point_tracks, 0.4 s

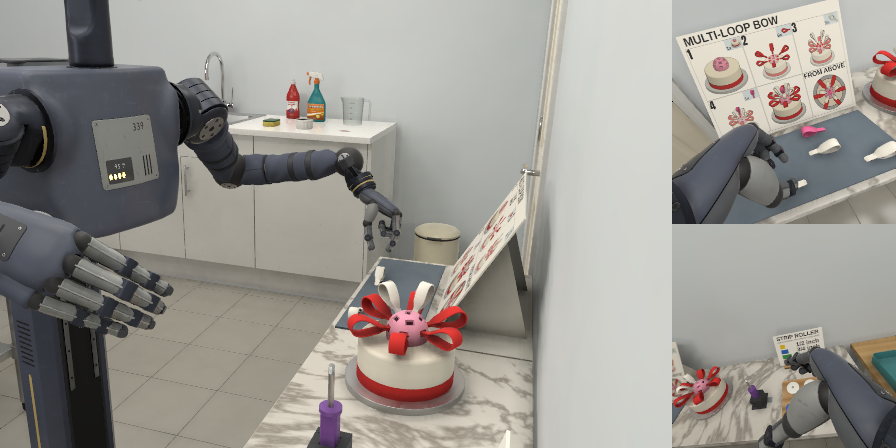R -211 53 586, 42 44 79, 82 18 -54, 96, tips 15 -12 123, 21 106 124, 4 106 125, -13 107 122, -28 104 102. L 103 50 1400, -13 98 -13, -97 -10 23, 13, tips 15 -27 124, 15 -67 125, 6 -43 74, -9 -40 66, -21 -39 60. Base. Camera 545, 2 -96 -29
0: (12.0, 222.3, 0.491)
1: (81.2, 264.1, 0.618)
2: (156.3, 292.2, 0.555)
3: (0.015, -0.012, 0.123)
4: (0.021, 0.106, 0.124)
5: (0.004, 0.106, 0.125)
6: (-0.013, 0.107, 0.122)
7: (-0.028, 0.104, 0.102)
10: (385.7, 193.7, 1.415)
11: (372.5, 243.7, 1.403)
12: (386.4, 245.2, 1.396)
13: (0.015, -0.027, 0.124)
14: (0.015, -0.067, 0.125)
15: (0.006, -0.043, 0.074)
16: (-0.009, -0.040, 0.066)
17: (-0.021, -0.039, 0.060)
base: (0.000, 0.000, 0.000)

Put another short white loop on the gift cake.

0: (12.6, 222.2, 0.491)
1: (81.7, 264.0, 0.618)
2: (156.9, 292.1, 0.555)
10: (384.5, 212.3, 1.438)
11: (372.1, 261.9, 1.426)
12: (385.9, 263.3, 1.419)
14: (0.015, -0.067, 0.126)
15: (0.006, -0.044, 0.074)
16: (-0.009, -0.040, 0.065)
